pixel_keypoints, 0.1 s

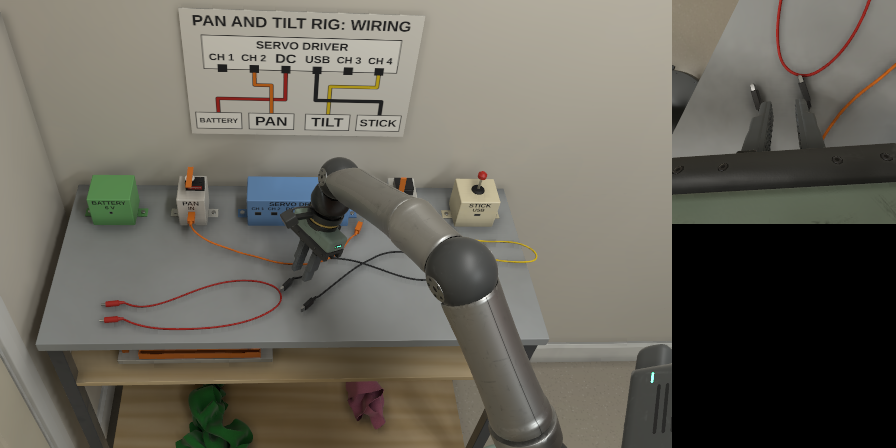R -66 91 1373, -32 78 54, -63 -60 49, 22. Camera 1154, 7 -67 -74

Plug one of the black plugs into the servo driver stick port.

R473490510463570509449551508
